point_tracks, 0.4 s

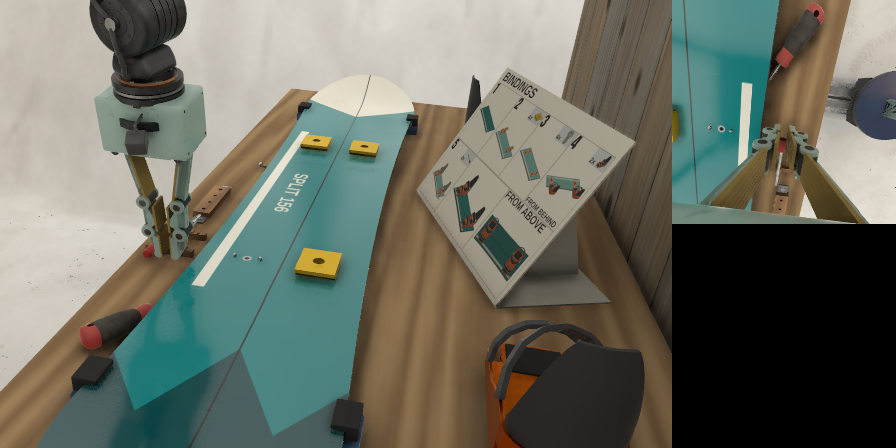R -253 25 936, -4 83 56, -98 -14 12, 12. Base. Camera 483, 7 -89 -46
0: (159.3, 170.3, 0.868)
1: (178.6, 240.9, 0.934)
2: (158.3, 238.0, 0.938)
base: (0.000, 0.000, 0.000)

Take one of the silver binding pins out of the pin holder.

0: (158.2, 153.2, 0.857)
1: (173.8, 225.3, 0.923)
2: (161.0, 223.5, 0.925)
